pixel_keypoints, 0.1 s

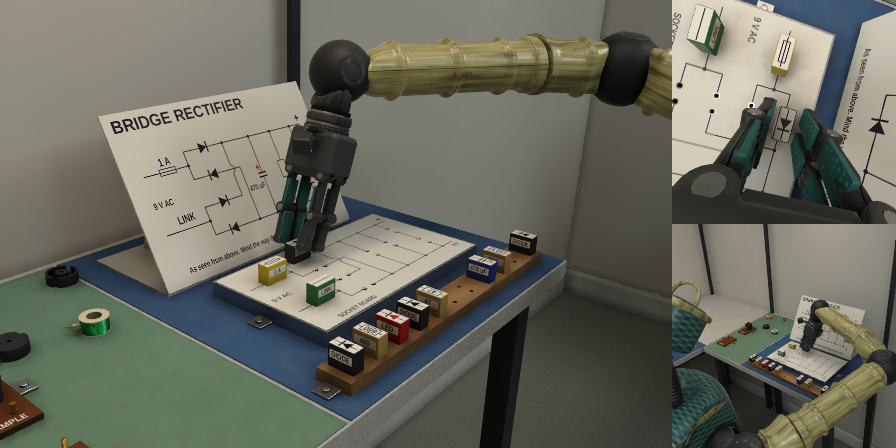R -49 15 987, -24 97 10, -77 -25 59, 29. Camera 410, 2 -93 -36

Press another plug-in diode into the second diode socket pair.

R484375493477507493452494494
